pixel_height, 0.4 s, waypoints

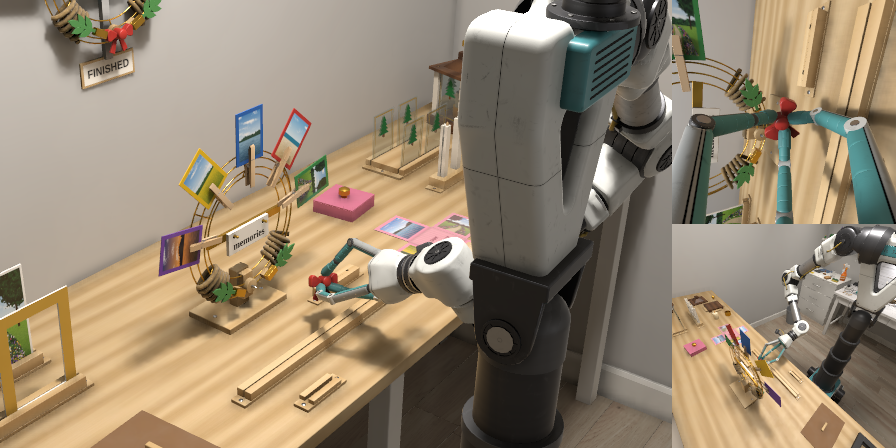R 3 863 1469, -62 46 64, 8 84 -53, 13, tips 0 -15 199, 9 6 198, -10 7 198. Base. Camera 938, 1 46 89, 100 -2 0

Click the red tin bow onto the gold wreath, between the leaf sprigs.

R291289073536475507487t500510497i492493496m509491496 B500500500
